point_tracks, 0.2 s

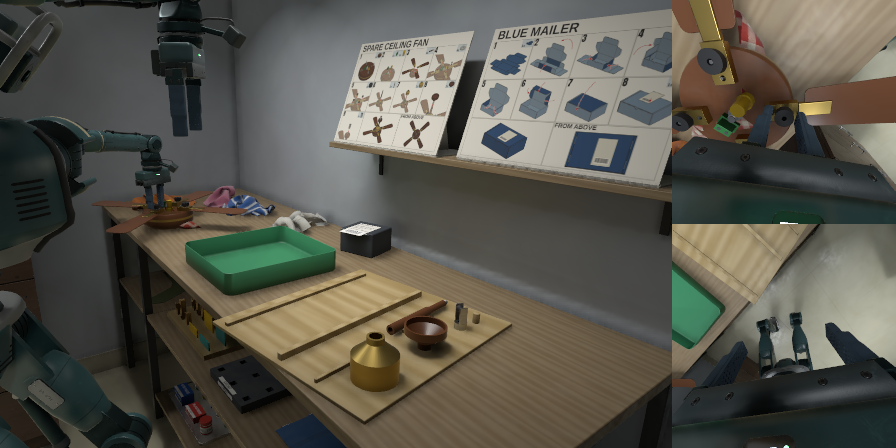R -236 -157 768, -1 96 27, 9 26 -96, 110. L -626 -68 1671, 0 96 27, -50 23 -84, 32. Base. Camera 477, 1 -96 -26
0: (181.6, 44.9, 0.736)
1: (195.0, 122.1, 0.831)
2: (178.6, 127.7, 0.706)
10: (151.5, 169.1, 1.639)
11: (148.8, 204.9, 1.649)
12: (160.8, 202.0, 1.693)
base: (0.000, 0.000, 0.000)

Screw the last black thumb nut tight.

0: (181.8, 45.2, 0.736)
1: (195.2, 122.3, 0.831)
2: (178.8, 128.0, 0.706)
10: (151.5, 168.9, 1.639)
11: (152.2, 204.9, 1.646)
12: (157.4, 201.5, 1.696)
